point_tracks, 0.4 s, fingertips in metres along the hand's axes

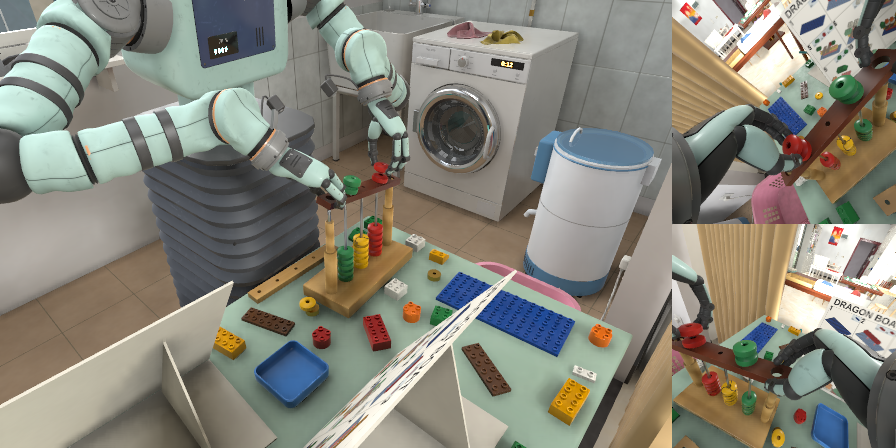R -11 -44 736, 34 50 80, 78 33 -53, 22, tips 14 21 105, 20 54 105, 6 57 105. L 87 -111 835, -11 84 54, -74 -43 52, 24, tips 13 -22 104, 20 -59 106, 6 -58 105. Base. Camera 1320, -3 -83 -55
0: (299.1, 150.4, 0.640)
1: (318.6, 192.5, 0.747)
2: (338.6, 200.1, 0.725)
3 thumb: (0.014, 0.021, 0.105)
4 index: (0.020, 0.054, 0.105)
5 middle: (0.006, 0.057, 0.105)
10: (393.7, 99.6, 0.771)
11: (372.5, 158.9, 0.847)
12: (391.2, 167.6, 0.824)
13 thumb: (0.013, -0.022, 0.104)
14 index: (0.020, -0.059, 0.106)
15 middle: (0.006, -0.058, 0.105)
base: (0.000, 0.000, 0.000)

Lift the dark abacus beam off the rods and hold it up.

0: (299.3, 150.0, 0.640)
1: (322.1, 193.6, 0.743)
2: (335.2, 198.5, 0.729)
3 thumb: (0.016, 0.045, 0.097)
4 index: (0.019, 0.046, 0.103)
5 middle: (0.005, 0.041, 0.097)
10: (393.6, 103.1, 0.774)
11: (375.7, 163.4, 0.846)
12: (387.7, 169.0, 0.831)
13 thumb: (0.014, -0.030, 0.103)
14 index: (0.019, -0.053, 0.104)
15 middle: (0.006, -0.056, 0.105)
